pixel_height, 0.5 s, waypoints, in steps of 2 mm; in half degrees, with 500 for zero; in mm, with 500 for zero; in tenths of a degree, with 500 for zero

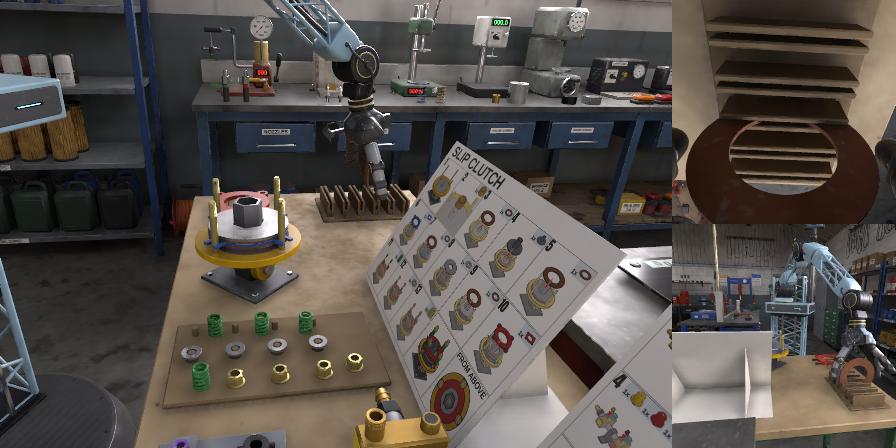R 104 384 1130, 20 98 4, -18 0 98, 152, tips 0 -89 175, 30 123 158, 0 86 178, -30 125 156. Base. Camera 1308, 2 41 91, 100 -4 0

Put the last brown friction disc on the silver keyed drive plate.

R371177462500500500489t500502500i500504496m500490501r500500500 B500500500
